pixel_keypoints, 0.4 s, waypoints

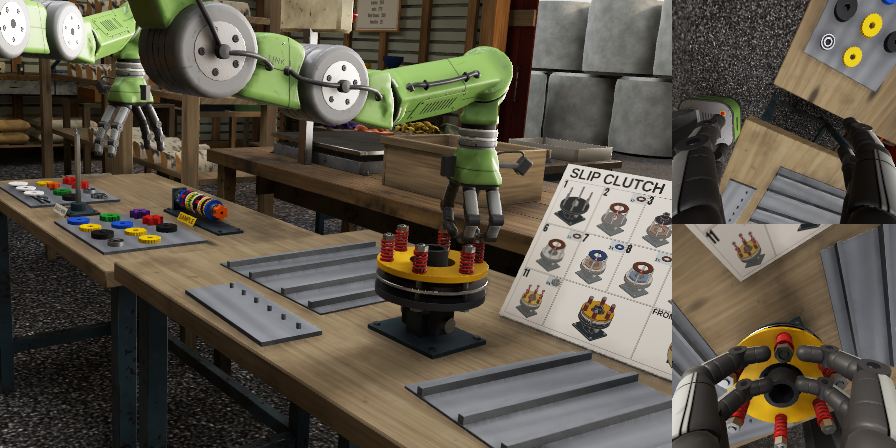R 207 28 1167, -5 98 22, 19 22 -96, 24, tips 19 -20 130, 18 20 130, -18 19 131, -18 -19 130. L -439 -164 1588, -5 97 22, 46 -18 87, 126, tips 19 74 147, 18 -74 147, -18 -74 146, -18 74 147. Base. Camera 1250, 6 -97 -22

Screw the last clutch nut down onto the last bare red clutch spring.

R642414492624524485645531499t500500500i500501500m500500499r500500500 L295300500t500499501i500501500m500500500r500501499 B500500500
